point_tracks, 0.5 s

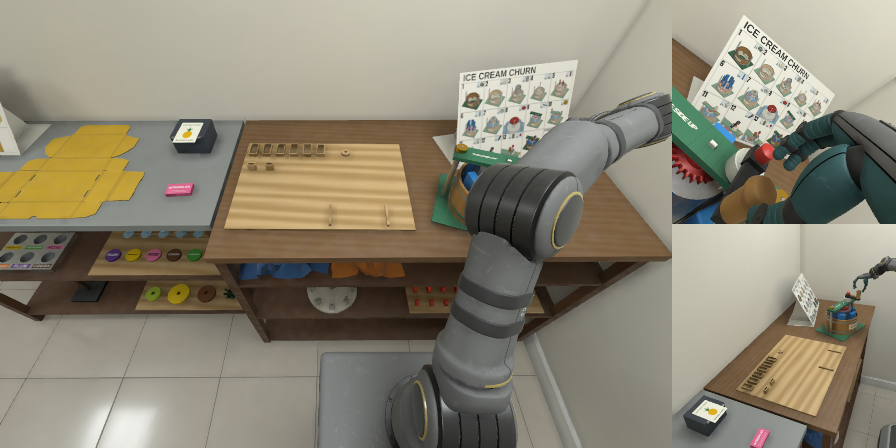R 478 -156 648, 5 46 88, 33 -84 42, 43, tips 13 12 105, 20 67 105, 5 67 105. Base. Head 0 52. Camera 1543, 0 -61 -79
0: (594.8, 106.8, 0.542)
1: (554.7, 162.3, 0.634)
2: (555.1, 140.9, 0.661)
3: (0.013, 0.012, 0.105)
4: (0.020, 0.067, 0.105)
5: (0.005, 0.067, 0.105)
base: (0.000, 0.000, 0.000)
head: (-0.001, 0.909)

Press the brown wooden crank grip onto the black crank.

0: (585.3, 122.8, 0.565)
1: (547.8, 173.7, 0.659)
2: (548.6, 152.4, 0.684)
3: (0.013, 0.012, 0.104)
4: (0.020, 0.066, 0.105)
head: (-0.003, 0.908)
